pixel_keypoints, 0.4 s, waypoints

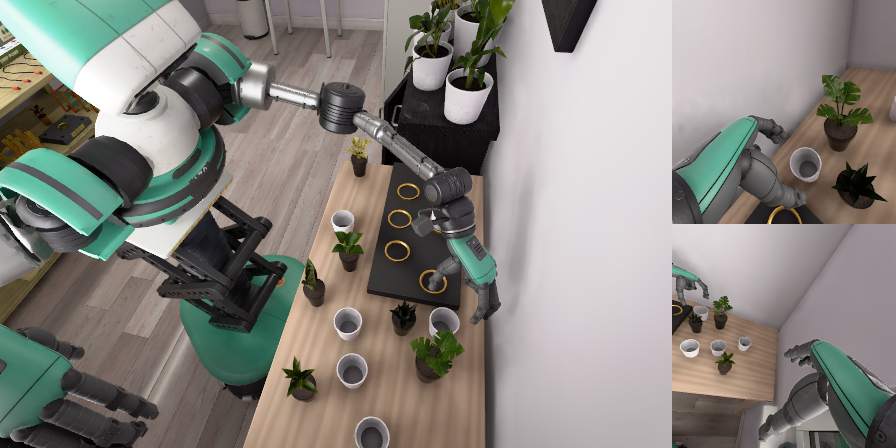R -234 162 352, 14 51 85, 84 39 -37, 96, tips 15 -12 123, 21 106 124, 4 106 125, -13 107 122, -28 104 102. L 227 145 658, -16 77 62, -72 -52 46, 79, tips 15 1 124, 24 -93 126, 6 -94 125, -10 -40 66, -21 -40 60. Camera 723, -7 -61 -79

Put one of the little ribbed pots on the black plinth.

R154707500 L643555502593598502642649496t500500500i500500500m500500500l499500500
